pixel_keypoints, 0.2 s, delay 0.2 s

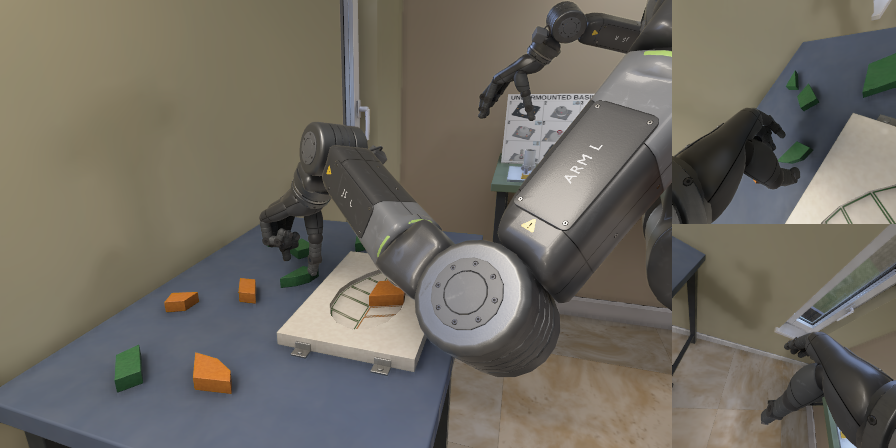R 404 -260 1108, 3 94 33, -76 -19 62, 96, tips 15 -12 123, 21 106 124, 4 106 125, -13 107 122, -28 104 102. L -60 58 757, 1 94 34, 66 25 -71, 34, tips 15 -12 124, 15 -80 125, 6 -43 74, -10 -40 66, -21 -39 60. Camera 1201, -3 -94 -33

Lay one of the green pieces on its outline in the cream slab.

R673256500 L459453502471565507454552499t500494500i500506500m500500500l500500500
